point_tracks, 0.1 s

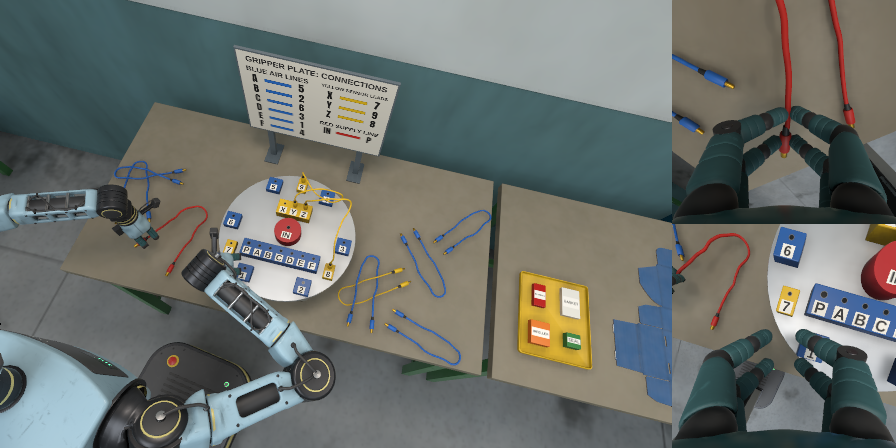R -300 105 1004, -13 4 99, 99 -2 13, 23, tips 19 -20 131, 19 20 131, -19 20 131, -19 -20 131. L -569 36 1144, -7 41 91, 70 66 -25, 0, tips 18 13 130, 19 -4 125, -19 -10 129, -19 13 130. Base. Camera 1939, 7 -41 -91
0: (212.6, 265.9, 0.885)
1: (212.8, 263.0, 1.001)
2: (229.7, 262.5, 1.007)
3: (0.019, -0.020, 0.131)
4: (0.019, 0.020, 0.131)
5: (-0.019, 0.020, 0.131)
6: (-0.019, -0.020, 0.131)
10: (128.7, 218.2, 1.035)
11: (147.6, 237.3, 1.141)
12: (143.7, 232.8, 1.146)
13: (0.018, 0.013, 0.130)
14: (0.019, -0.004, 0.125)
15: (-0.019, -0.010, 0.129)
16: (-0.019, 0.013, 0.130)
base: (0.000, 0.000, 0.000)

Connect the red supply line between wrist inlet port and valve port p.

0: (198.1, 266.3, 0.930)
1: (201.1, 264.6, 1.047)
2: (217.1, 263.1, 1.051)
4: (0.019, 0.019, 0.131)
10: (126.3, 216.0, 1.038)
11: (147.5, 237.0, 1.141)
12: (143.9, 232.8, 1.147)
13: (0.019, -0.006, 0.120)
14: (0.019, 0.016, 0.113)
15: (-0.019, 0.017, 0.112)
16: (-0.019, -0.018, 0.112)
